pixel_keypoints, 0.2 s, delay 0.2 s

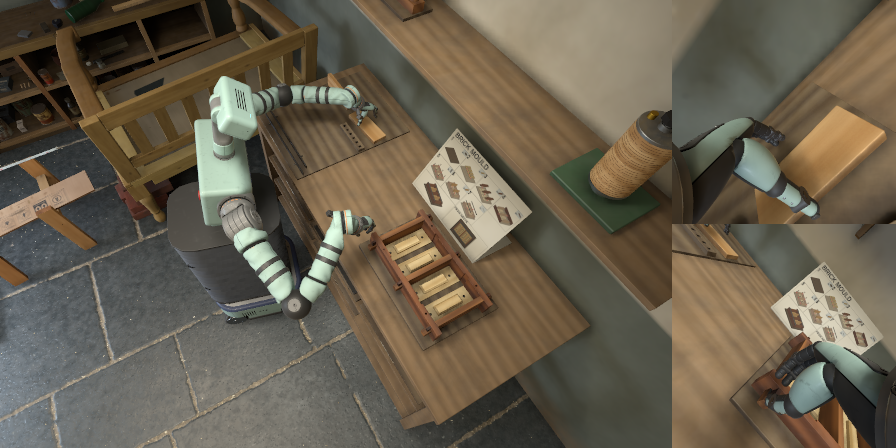R 95 28 1418, -1 49 87, 84 -47 28, 22, tips 12 22 104, 18 57 105, 3 56 105. L 143 -474 1803, 0 50 87, -83 49 -27, 81, tips 13 9 104, 18 -86 105, 3 -88 105. Base. Camera 1388, 0 -50 -87

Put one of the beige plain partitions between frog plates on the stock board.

R528484500520515499531505501t500499500i500500500m500500500 L532316505t500500500i500498500m500500500 B500500500
